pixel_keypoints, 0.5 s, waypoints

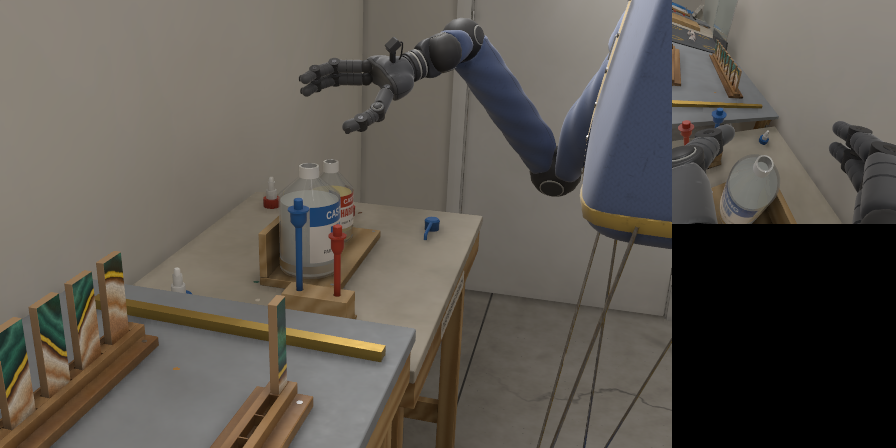R -11 -228 1494, -85 43 -32, -53 -61 59, 127, tips 0 -77 177, 15 73 178, -15 73 178. Base. Camera 667, 0 -93 -36

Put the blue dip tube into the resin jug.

R514304451506392458453343414t500514500i500477500m500477500 B500500500
